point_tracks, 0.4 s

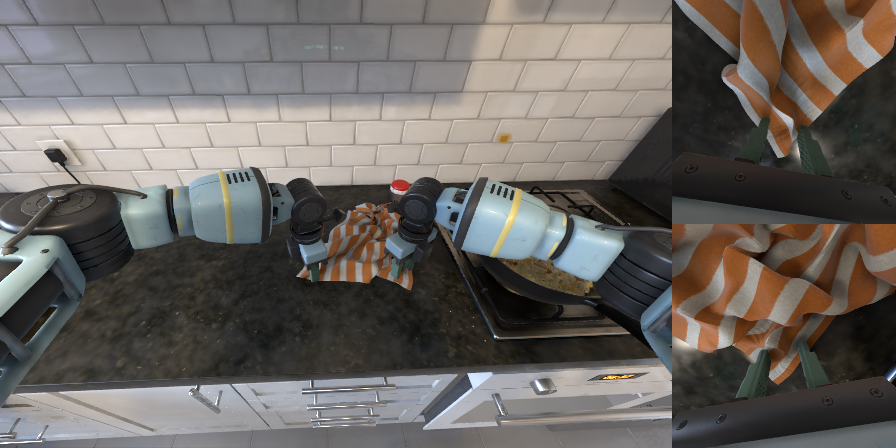R 164 111 606, 0 75 66, 82 -38 43, 37. L -59 112 604, 0 74 67, 39 62 -68, 37. Base. Head 0 42. Camera 1410, 0 -74 -67
0: (411.8, 232.9, 0.526)
1: (393.3, 273.3, 0.594)
2: (409.6, 262.8, 0.618)
10: (306.8, 233.9, 0.524)
11: (314.7, 277.6, 0.585)
12: (307.1, 260.3, 0.624)
base: (0.000, 0.000, 0.000)
head: (0.001, 0.732)

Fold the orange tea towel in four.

0: (411.2, 234.8, 0.530)
1: (393.8, 274.5, 0.598)
2: (408.4, 265.1, 0.620)
10: (307.1, 234.5, 0.528)
11: (313.9, 277.0, 0.591)
12: (307.4, 262.0, 0.625)
